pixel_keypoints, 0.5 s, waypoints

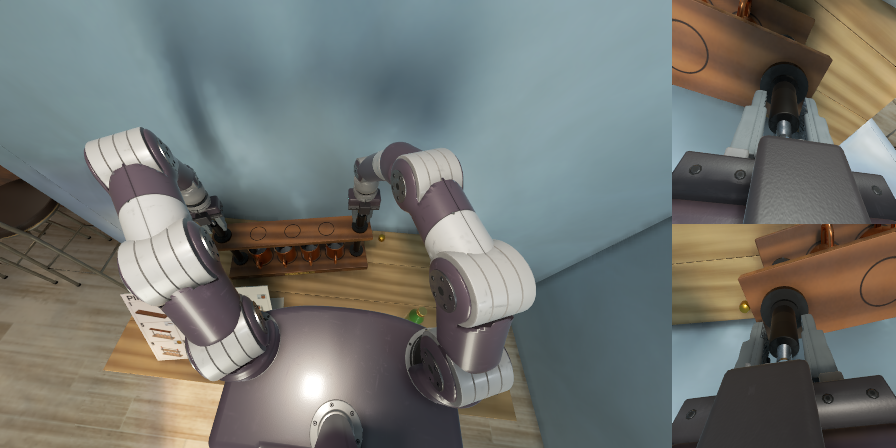R 85 -23 828, 0 54 84, -100 0 0, 35. L -392 10 807, 0 55 84, -96 22 -15, 35. Base. Camera 969, 0 -54 -84

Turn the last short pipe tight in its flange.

R527454499529489498519487501 L364470500376504503385502496 B500500500
